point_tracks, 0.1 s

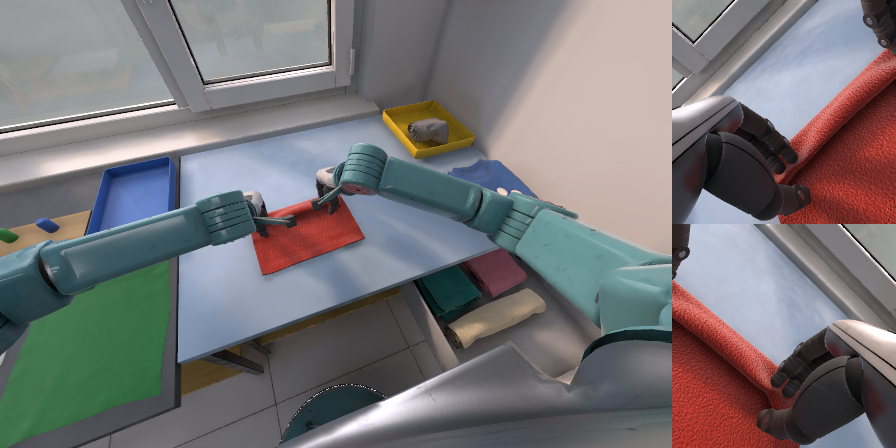R -20 -50 610, -6 58 81, -40 -76 52, 24, tips 15 27 125, 21 66 125, 4 66 125. L -171 4 577, 3 52 85, 30 81 -51, 24, tips 15 -27 125, 21 -66 126, 4 -66 125. Base. Head -20 54. Camera 1205, 0 -58 -81
0: (328.8, 166.1, 0.513)
1: (330.5, 209.5, 0.599)
2: (323.8, 196.8, 0.622)
3: (0.015, 0.027, 0.125)
4: (0.021, 0.066, 0.125)
5: (0.004, 0.066, 0.125)
10: (245.6, 192.9, 0.475)
11: (264.2, 232.5, 0.566)
12: (261.5, 217.3, 0.588)
13: (0.015, -0.027, 0.125)
14: (0.021, -0.066, 0.126)
15: (0.004, -0.066, 0.125)
base: (0.000, 0.000, 0.000)
head: (-0.351, 0.951)

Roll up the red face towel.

0: (325.6, 156.9, 0.510)
1: (329.5, 204.1, 0.589)
2: (322.7, 192.4, 0.615)
4: (0.021, 0.066, 0.126)
5: (0.004, 0.067, 0.125)
10: (245.6, 193.2, 0.475)
11: (264.2, 232.7, 0.566)
12: (261.4, 217.5, 0.589)
14: (0.021, -0.067, 0.125)
15: (0.003, -0.066, 0.125)
